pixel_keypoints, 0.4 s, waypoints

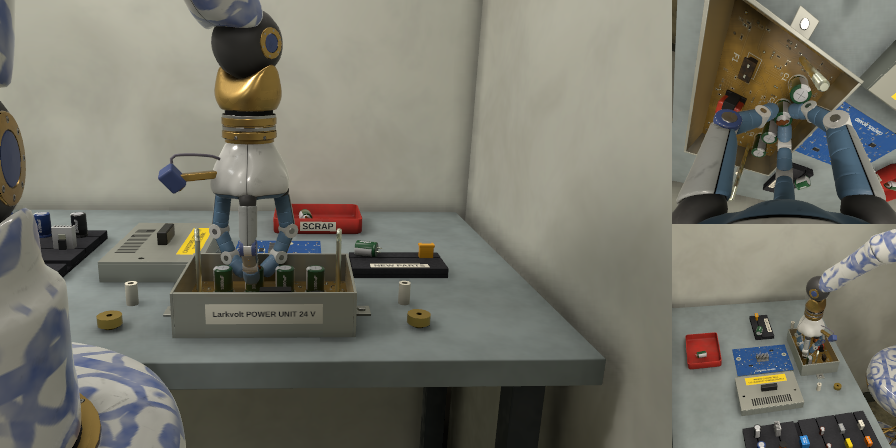R -98 51 676, -2 96 27, -6 -27 96, 15, tips 0 -16 146, 13 7 145, -15 9 146. Base. Camera 274, 2 -96 -26

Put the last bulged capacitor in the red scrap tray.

R414370487415529499417521478t500520489i476487483m525484482 B500500500
